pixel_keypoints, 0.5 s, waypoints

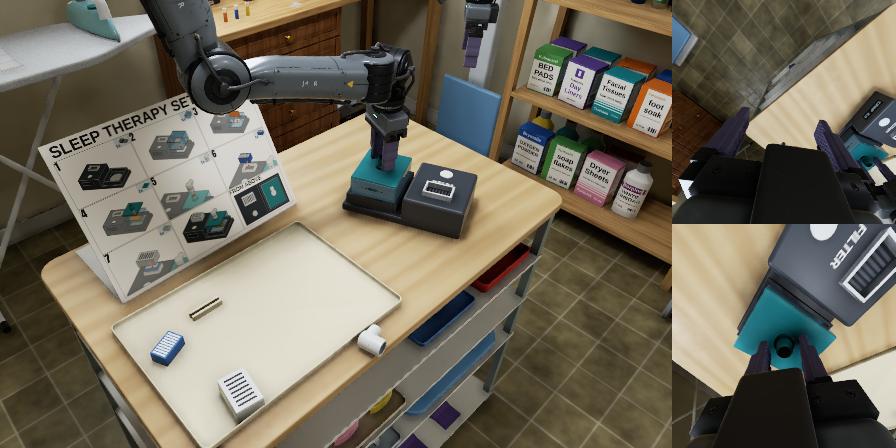R 100 -140 1140, -1 76 65, 39 60 -70, 42. L 319 -408 1275, -1 76 65, -15 64 -75, 94. Base. Camera 742, 1 -76 -65

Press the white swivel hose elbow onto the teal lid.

R550306475539375476554396476 L641167500 B500500500
